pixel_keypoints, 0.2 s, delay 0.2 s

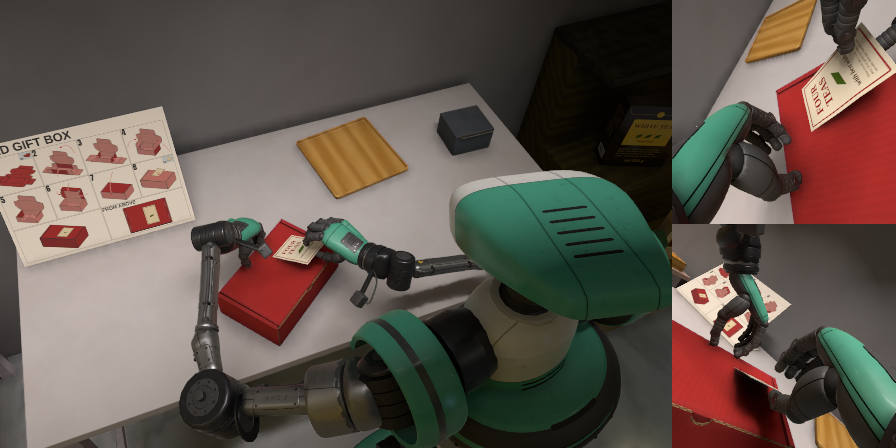R -47 52 1273, -54 15 83, -59 -76 -26, 22, tips 15 28 124, 21 65 125, 4 66 125, -12 66 122, -27 67 109. L -192 70 1316, -1 62 79, -33 74 -59, 34, tips 15 -23 125, 21 -72 126, 4 -72 125, -12 -73 122, -28 -75 109. Base. Camera 1174, 1 -62 -78

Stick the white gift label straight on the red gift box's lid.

R507524502484546502470521501t500499501i500498500m500498500r500498500l499498500 L409500505410564503421533506t495506500i500498500m500500500r500500500l500500500 B500500500
